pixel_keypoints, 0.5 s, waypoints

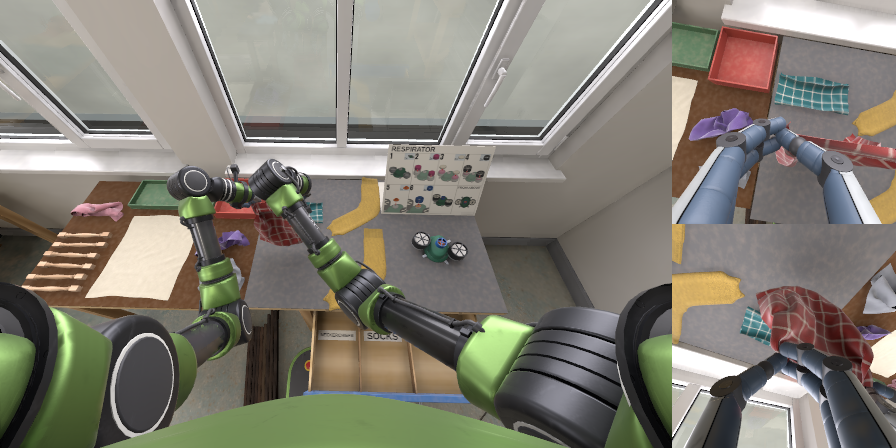R -131 -69 784, -17 29 94, -83 47 -29, 0, tips 0 -5 144, 12 4 146, -12 3 147. L -282 -73 787, -3 10 99, 100 -4 4, 0, tips 0 0 143, 12 -6 148, -12 -10 145. Base. Head 0 57. Camera 1651, 0 -54 -84

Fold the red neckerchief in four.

R460443500t500524485i500481490m500479488 L400453500419465500410466500t500480487i500524487m500515493 B500500500
